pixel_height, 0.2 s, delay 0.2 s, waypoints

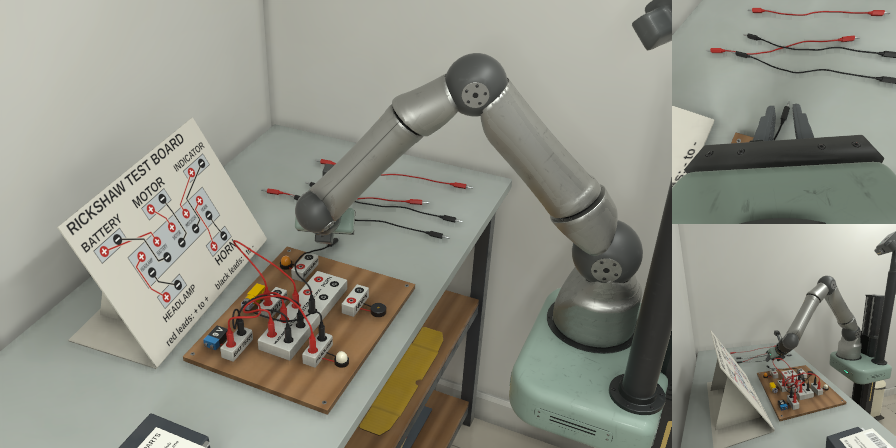R -27 982 1435, 10 66 75, 99 0 -14, 24. Camera 1048, -1 56 83, 100 2 0

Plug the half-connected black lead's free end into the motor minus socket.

R331227056504498499500
